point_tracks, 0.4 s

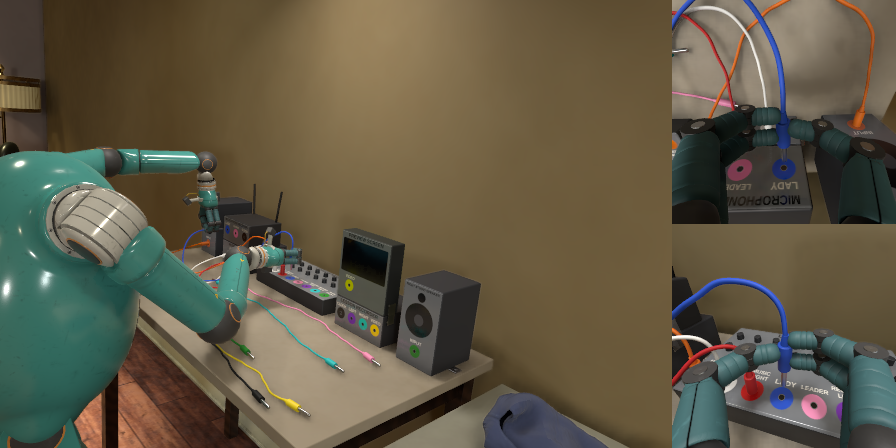R -128 89 1522, 55 -2 83, 83 12 -55, 6, tips 0 -11 128, 12 11 129, -12 12 130. L -430 26 1702, -3 96 28, -60 -24 76, 5, tips 0 11 129, 12 -10 129, -12 -11 130. Base. Camera 554, 9 -97 -22
0: (266.1, 255.4, 1.422)
1: (289.3, 251.7, 1.529)
2: (295.9, 253.0, 1.515)
3: (0.000, -0.011, 0.128)
4: (0.012, 0.011, 0.129)
5: (-0.012, 0.012, 0.130)
10: (206.3, 196.0, 1.669)
11: (206.2, 229.7, 1.712)
12: (209.2, 231.6, 1.693)
13: (0.000, 0.011, 0.129)
14: (0.012, -0.010, 0.129)
15: (-0.012, -0.011, 0.130)
base: (0.000, 0.000, 0.000)

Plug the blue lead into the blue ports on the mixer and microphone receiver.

0: (266.5, 258.6, 1.427)
1: (290.5, 254.7, 1.532)
2: (295.6, 255.8, 1.521)
3: (0.000, 0.003, 0.118)
4: (0.012, -0.001, 0.122)
5: (-0.012, -0.002, 0.122)
10: (207.1, 198.1, 1.671)
11: (207.4, 231.9, 1.713)
12: (209.8, 233.4, 1.697)
13: (0.000, -0.004, 0.118)
14: (0.012, 0.002, 0.122)
15: (-0.012, 0.003, 0.122)
